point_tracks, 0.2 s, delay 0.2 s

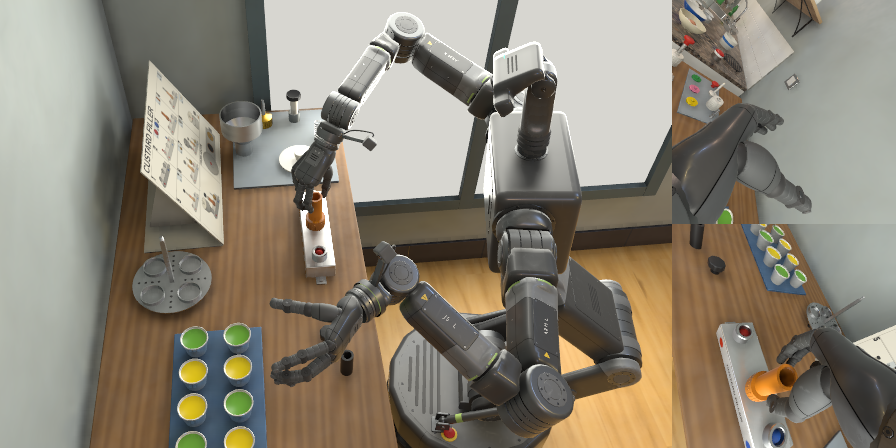R -47 -57 1653, -1 68 74, -64 56 -52, 43, tips 14 18 124, 24 75 125, 6 76 125, -10 40 66, -22 39 60. L -88 170 1070, -100 4 -8, -9 -75 65, 96, tips 15 12 123, 21 -106 124, 4 -106 125, -13 -107 122, -28 -104 102. Base. Camera 1302, 1 -68 -73
0: (314.4, 161.4, 1.565)
1: (323.6, 191.9, 1.670)
2: (306.1, 206.4, 1.637)
3: (0.014, 0.018, 0.124)
4: (0.024, 0.075, 0.125)
5: (0.006, 0.076, 0.125)
6: (-0.010, 0.040, 0.066)
7: (-0.022, 0.039, 0.060)
10: (355.4, 330.2, 1.080)
11: (276.3, 303.1, 1.108)
12: (278.7, 368.1, 1.032)
13: (0.015, 0.012, 0.123)
14: (0.021, -0.106, 0.124)
15: (0.004, -0.106, 0.125)
16: (-0.013, -0.107, 0.122)
17: (-0.028, -0.104, 0.102)
base: (0.000, 0.000, 0.000)

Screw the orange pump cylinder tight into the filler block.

0: (313.8, 161.4, 1.566)
1: (313.4, 189.5, 1.676)
2: (315.2, 208.7, 1.633)
5: (0.006, 0.077, 0.125)
7: (-0.021, 0.040, 0.060)
10: (354.9, 330.1, 1.080)
11: (275.8, 302.9, 1.108)
12: (278.3, 367.8, 1.032)
